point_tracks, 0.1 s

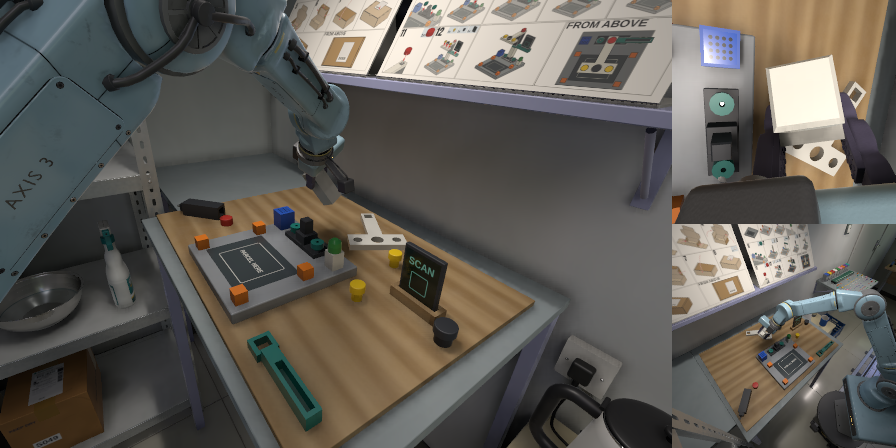R -51 -90 717, -12 50 86, 58 -67 47, 33. Camera 392, 5 -89 -44
0: (314.9, 141.2, 0.615)
1: (303.5, 188.6, 0.705)
2: (318.6, 173.6, 0.730)

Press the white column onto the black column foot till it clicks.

0: (321.3, 143.3, 0.580)
1: (298.2, 184.5, 0.673)
2: (314.5, 175.1, 0.694)
